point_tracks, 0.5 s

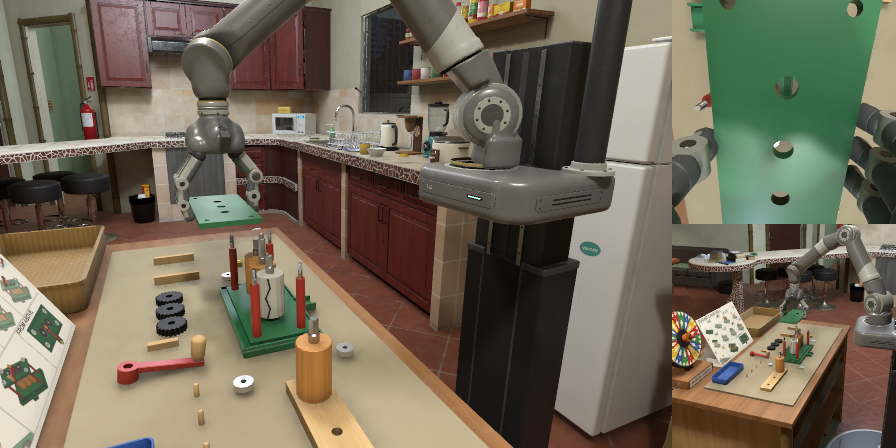R -237 -40 869, 0 97 26, -92 11 -38, 106, tips 0 -66 177, 30 64 179, 0 63 178, -30 63 179. Base. Camera 412, 0 -96 -26
0: (215.0, 144.1, 0.838)
1: (250.0, 200.8, 0.893)
2: (187.1, 206.2, 0.845)
3: (0.000, -0.066, 0.177)
4: (0.030, 0.064, 0.179)
5: (0.000, 0.063, 0.178)
6: (-0.030, 0.063, 0.179)
base: (0.000, 0.000, 0.000)

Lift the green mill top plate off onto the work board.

0: (182.5, 139.5, 0.921)
1: (212.7, 192.2, 0.973)
2: (160.3, 195.5, 0.932)
3: (0.000, -0.042, 0.176)
4: (0.030, 0.052, 0.179)
5: (0.000, 0.050, 0.179)
6: (-0.030, 0.052, 0.179)
